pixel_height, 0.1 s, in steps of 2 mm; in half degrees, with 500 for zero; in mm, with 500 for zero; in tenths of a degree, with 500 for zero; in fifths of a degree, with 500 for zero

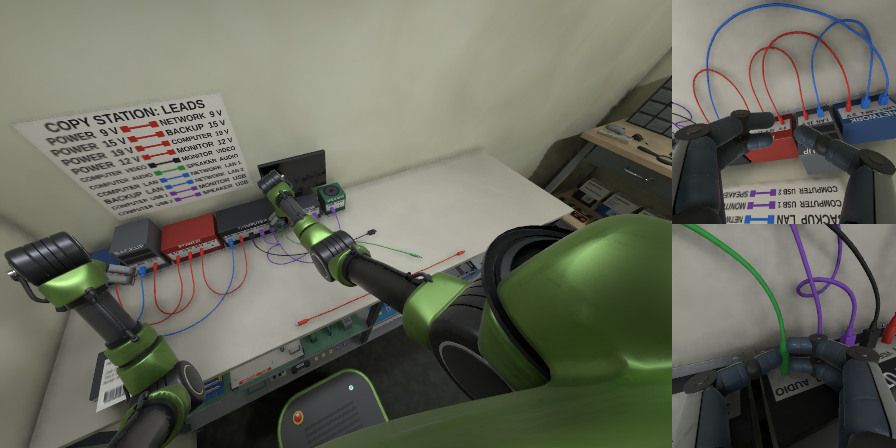R -222 720 573, -32 94 -14, -83 -35 -42, 3, tips 0 -10 127, 12 10 131, -12 10 130. L -570 554 271, -1 95 30, -100 0 -2, 19, tips 0 19 129, 12 -17 130, -12 -18 131. Base. Head -24 50. Camera 1601, 0 77 64, 100 0 0

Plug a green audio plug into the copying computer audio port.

R281228441500500500497t500502499i500497497m500498498 L121278523500500500499t500501500i500499500m500500500 B500500500
